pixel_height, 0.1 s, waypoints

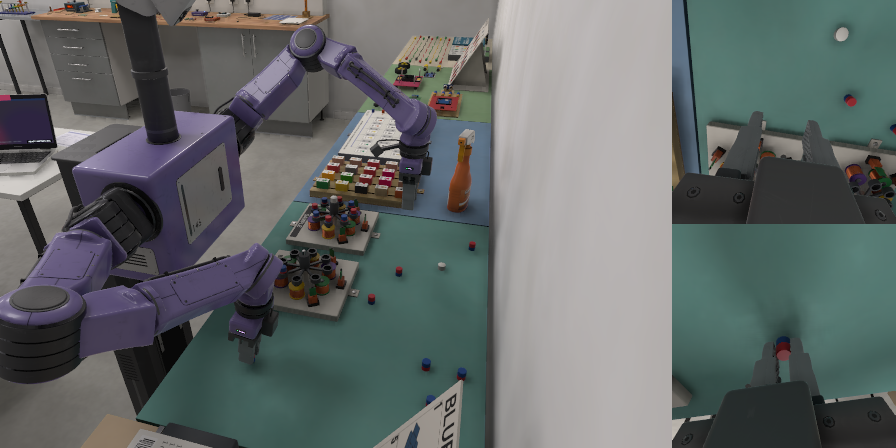R -174 701 660, -17 98 5, -27 0 -96, 15. L 178 586 1054, 0 100 0, -27 0 -96, 44. Base. Camera 732, 0 53 85, 100 1 0

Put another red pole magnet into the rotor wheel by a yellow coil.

R260321065500500500485 L408199146500501500500 B500500500
